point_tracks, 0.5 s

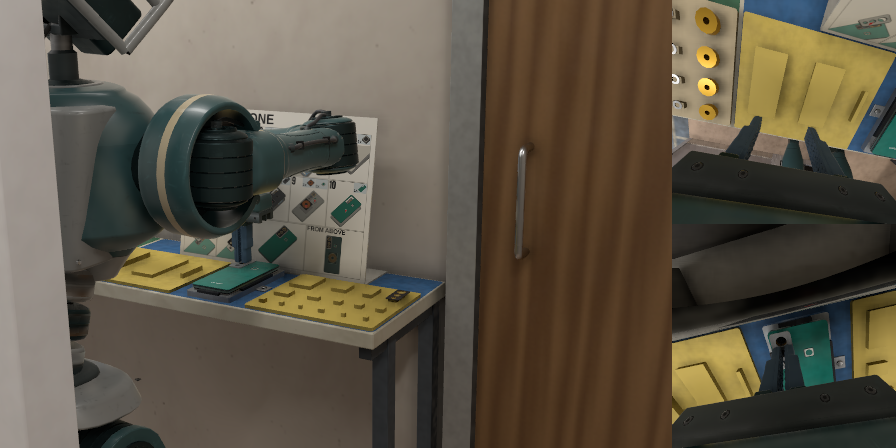R -175 59 1734, 1 97 25, 87 11 -47, 5. L -405 12 1743, 1 97 25, 87 12 -47, 60. Base. Camera 527, -1 -97 -25
0: (239.6, 192.1, 1.703)
1: (236.6, 253.6, 1.740)
2: (247.5, 255.3, 1.728)
10: (116.6, 166.6, 1.713)
11: (137.2, 231.7, 1.724)
12: (104.6, 226.6, 1.762)
base: (0.000, 0.000, 0.000)

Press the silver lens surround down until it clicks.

0: (239.7, 198.9, 1.706)
1: (236.1, 260.0, 1.743)
2: (248.1, 262.0, 1.730)
10: (116.7, 166.7, 1.713)
11: (137.2, 231.7, 1.724)
12: (104.7, 226.6, 1.762)
